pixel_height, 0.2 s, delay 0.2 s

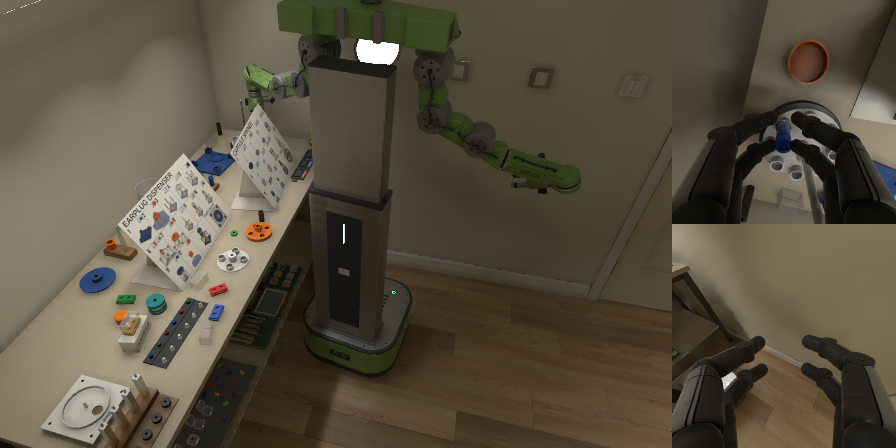R 692 995 1448, -20 54 82, 97 0 23, 40, tips 18 -28 147, 18 28 146, -18 28 146, -18 -28 147. L -386 1058 2017, 0 100 0, 4 0 -100, 14, tips 18 15 147, 18 -15 147, -18 -16 147, -18 15 147. Base. Camera 1150, -1 64 77, 100 1 0

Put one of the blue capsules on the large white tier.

R521177155500500500501t500501500i500500500m500500500r500500499 L258125085500500500513t500507500i500493500m500502497r500496497 B500500500
